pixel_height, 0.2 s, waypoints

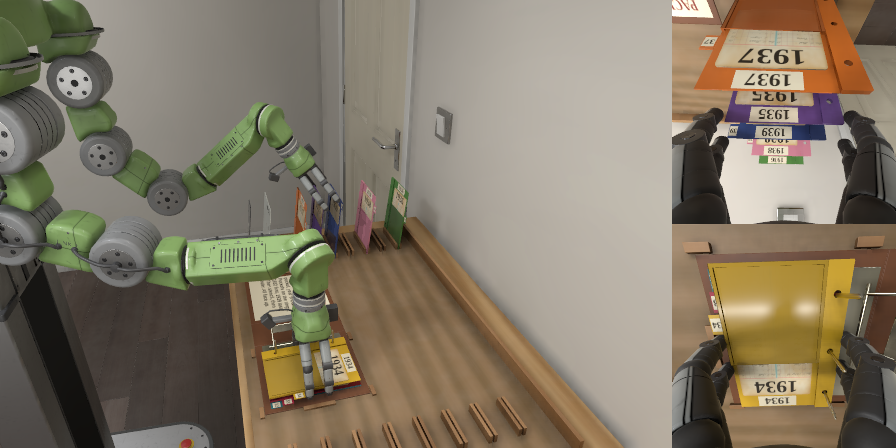R -57 689 722, -1 100 0, -25 0 97, 122, tips 18 -69 147, 18 69 147, -18 69 147, -18 -68 147. L -40 532 1213, 54 83 14, -25 0 97, 126, tips 19 74 146, 18 -76 145, -18 -75 146, -18 75 146. Base. Camera 719, -1 46 89, 100 1 0

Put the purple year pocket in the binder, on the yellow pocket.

R311363030500500500501t500499500i500501500m500501500r500499500 L323190187500500500487t500488501i500510501m500510501r500489501 B500500500
